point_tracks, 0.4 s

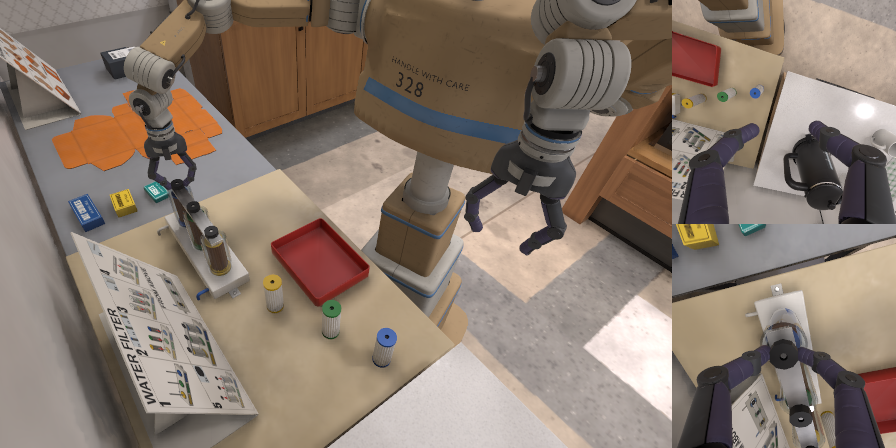R -405 -104 1068, -4 69 72, 93 -23 27, 24, tips 0 -21 145, 0 20 146. L 232 14 586, -3 69 72, 83 42 -37, 54, tips 0 35 146, 0 -35 147. Base. Camera 888, 4 -69 -72
0: (163.9, 143.0, 0.981)
1: (167.0, 183.9, 1.062)
2: (184.8, 180.4, 1.074)
3: (0.000, -0.021, 0.145)
4: (0.000, 0.020, 0.146)
10: (533.4, 165.6, 0.499)
11: (527.5, 245.0, 0.573)
12: (476.2, 222.2, 0.600)
13: (0.000, 0.035, 0.146)
14: (0.000, -0.035, 0.147)
base: (0.000, 0.000, 0.000)

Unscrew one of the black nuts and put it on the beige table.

0: (163.8, 143.1, 0.981)
1: (172.7, 185.6, 1.058)
2: (179.5, 178.7, 1.077)
3: (0.000, -0.006, 0.140)
4: (0.000, -0.002, 0.137)
10: (533.4, 165.8, 0.499)
11: (527.5, 245.2, 0.572)
12: (476.1, 222.3, 0.599)
